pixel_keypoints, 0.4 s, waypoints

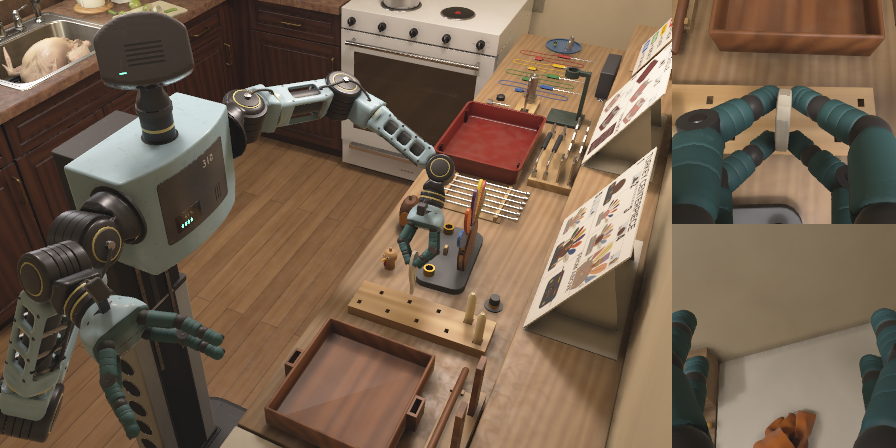R -192 184 767, 76 56 -33, -64 57 -51, 112, tips 19 -66 131, 19 66 131, -19 66 131, -19 -66 131. L 182 85 1522, -29 96 -5, -90 -25 34, 3, tips 19 10 131, 19 -9 131, -19 -11 131, -19 8 131. Base. Camera 1168, -1 -78 -62

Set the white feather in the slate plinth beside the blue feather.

R271640500 L598472474582546491588548492t500490496i500516492m500516493r500484492 B500500500
